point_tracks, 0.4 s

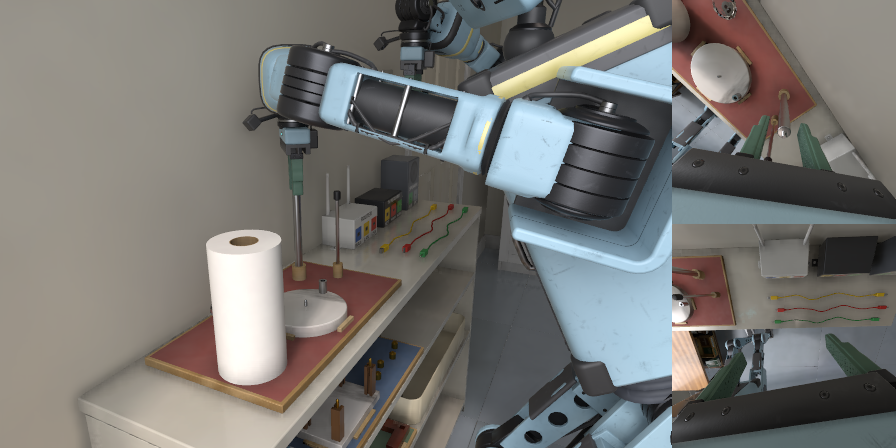R 179 -284 1153, 1 95 30, 27 -29 92, 110. L -81 -76 1000, 1 95 30, -21 -30 93, 40. Base. Camera 446, -1 -95 -30
0: (413.7, 47.0, 1.117)
1: (407.9, 103.4, 1.094)
2: (415.2, 99.7, 1.213)
10: (292.8, 125.4, 0.963)
11: (293.2, 182.1, 1.028)
12: (297.1, 188.8, 0.972)
base: (0.000, 0.000, 0.000)

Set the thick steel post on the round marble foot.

0: (413.7, 46.9, 1.117)
1: (407.9, 103.3, 1.093)
2: (415.3, 99.7, 1.213)
10: (293.0, 137.6, 0.970)
11: (293.4, 193.2, 1.035)
12: (297.3, 200.5, 0.979)
